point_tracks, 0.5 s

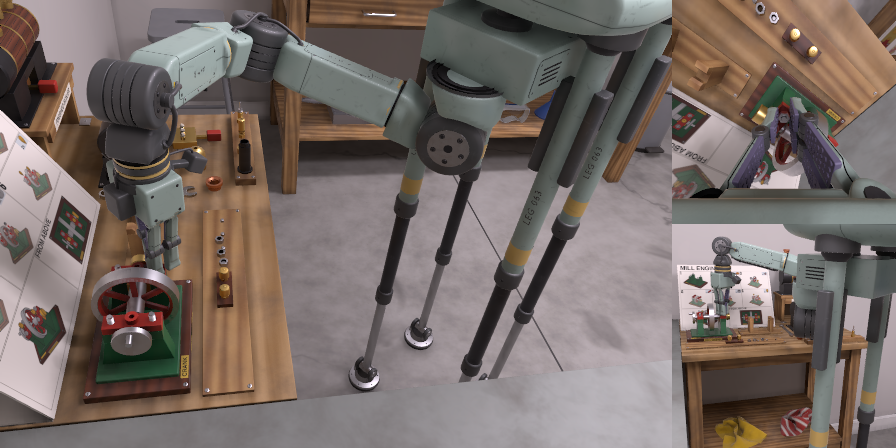R -244 45 758, -9 75 65, 73 49 -46, 14. Base. Camera 666, 9 -75 -65
0: (145.3, 186.1, 0.680)
1: (149.3, 249.7, 0.766)
2: (163.9, 262.7, 0.750)
base: (0.000, 0.000, 0.000)

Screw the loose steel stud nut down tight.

0: (145.7, 187.2, 0.679)
1: (156.4, 246.2, 0.772)
2: (157.6, 268.7, 0.741)
